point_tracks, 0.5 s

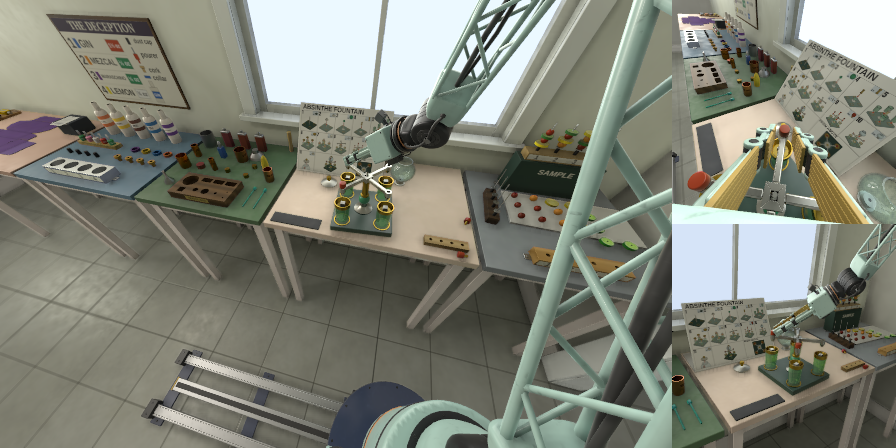R 62 -236 804, -48 -2 88, 78 -47 41, 32. Base. Camera 659, 0 -66 -75
0: (373.3, 148.0, 0.699)
1: (346.8, 159.8, 0.794)
2: (357.7, 154.8, 0.815)
base: (0.000, 0.000, 0.000)

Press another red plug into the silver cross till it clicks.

0: (394.1, 134.1, 0.670)
1: (363.3, 153.3, 0.757)
2: (372.0, 147.1, 0.783)
